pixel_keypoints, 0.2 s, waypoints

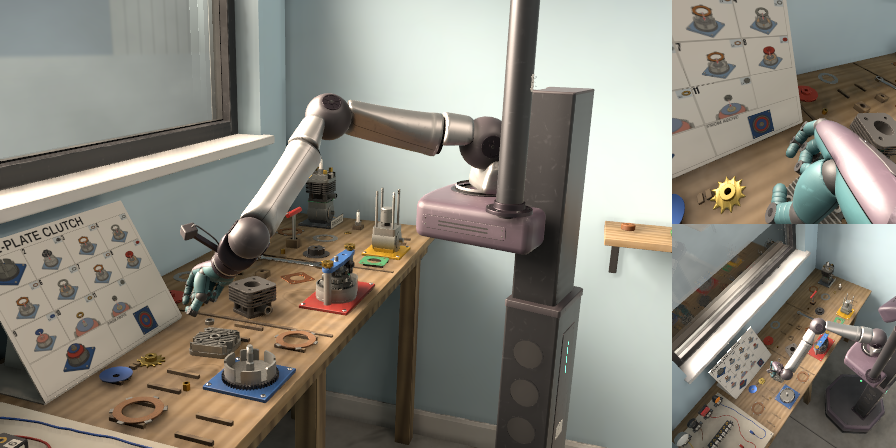R -305 176 1366, -46 89 7, -32 -24 92, 21, tips 17 22 106, 17 72 108, 6 44 74, -10 41 66, -21 39 60. Base. Camera 618, 1 -97 -26

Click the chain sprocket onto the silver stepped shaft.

R348574483330663473320651472t499500500m500500499r500500500l500500500
